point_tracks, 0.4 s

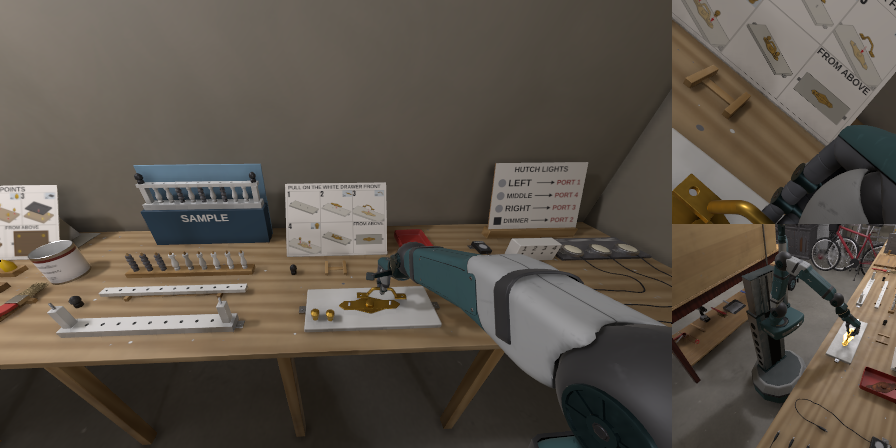R 139 192 681, -6 85 52, 0 -52 85, 5, tips 15 34 125, 20 54 126, 5 54 126. Base. Head 12 31. Camera 1451, 0 -86 -52
0: (387.9, 255.5, 0.618)
1: (381.5, 289.3, 0.670)
2: (380.1, 283.1, 0.691)
3: (0.015, 0.034, 0.125)
4: (0.020, 0.054, 0.126)
5: (0.005, 0.054, 0.126)
base: (0.000, 0.000, 0.000)
head: (0.201, 0.543)

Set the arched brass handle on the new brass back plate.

0: (376.0, 259.5, 0.610)
1: (370.7, 292.9, 0.664)
2: (369.3, 287.7, 0.681)
3: (0.016, 0.048, 0.121)
4: (0.020, 0.045, 0.122)
5: (0.005, 0.049, 0.124)
head: (0.201, 0.545)
